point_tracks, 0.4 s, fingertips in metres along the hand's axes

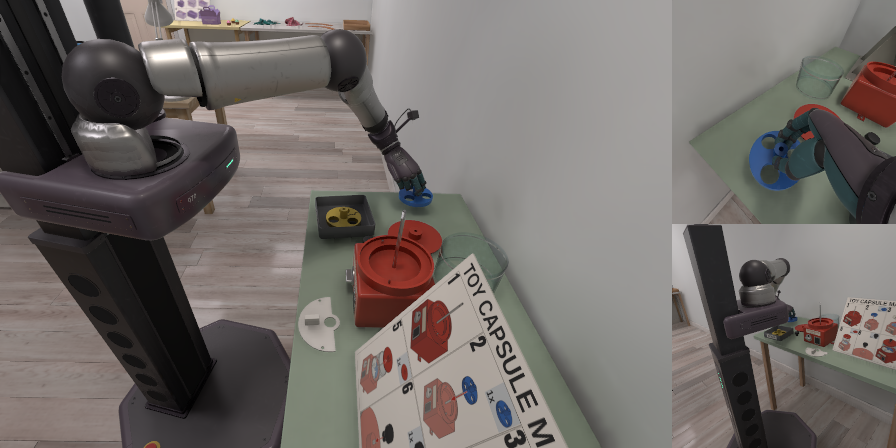R 241 -109 967, 41 62 67, 32 59 -74, 14, tips 15 30 125, 24 59 125, 6 60 126, -10 41 57, -22 41 52. Base. Camera 1293, 3 -79 -61
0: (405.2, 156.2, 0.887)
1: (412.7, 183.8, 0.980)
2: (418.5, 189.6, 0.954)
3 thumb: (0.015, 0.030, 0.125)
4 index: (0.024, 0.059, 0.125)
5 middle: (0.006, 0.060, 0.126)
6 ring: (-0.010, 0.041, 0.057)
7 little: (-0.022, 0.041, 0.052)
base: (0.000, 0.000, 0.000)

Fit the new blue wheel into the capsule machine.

0: (404.5, 141.1, 0.792)
1: (415.1, 175.0, 0.878)
2: (418.5, 178.8, 0.862)
3 thumb: (0.017, 0.049, 0.119)
4 index: (0.022, 0.052, 0.123)
5 middle: (0.006, 0.051, 0.122)
6 ring: (-0.011, 0.043, 0.056)
7 little: (-0.021, 0.042, 0.051)
